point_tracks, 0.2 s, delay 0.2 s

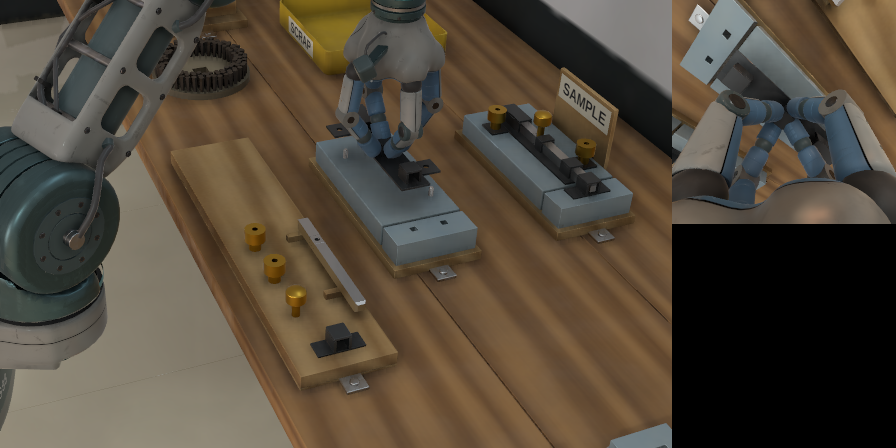R 60 -97 1297, -4 83 56, -39 -53 75, 7, tips 0 -14 155, 18 0 158, 0 13 155, -17 0 157. Base. Camera 730, 3 -82 -57
0: (394.0, 44.2, 1.229)
1: (391.6, 144.7, 1.287)
2: (381.7, 133.4, 1.307)
3: (0.000, -0.014, 0.155)
4: (0.018, 0.000, 0.158)
5: (0.000, 0.013, 0.155)
6: (-0.017, 0.000, 0.157)
base: (0.000, 0.000, 0.000)

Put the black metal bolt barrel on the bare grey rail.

0: (398.7, 57.6, 1.238)
1: (395.5, 155.1, 1.299)
2: (388.2, 146.8, 1.314)
3: (0.000, 0.006, 0.142)
4: (-0.020, 0.000, 0.129)
5: (0.000, -0.018, 0.130)
6: (0.020, 0.000, 0.129)
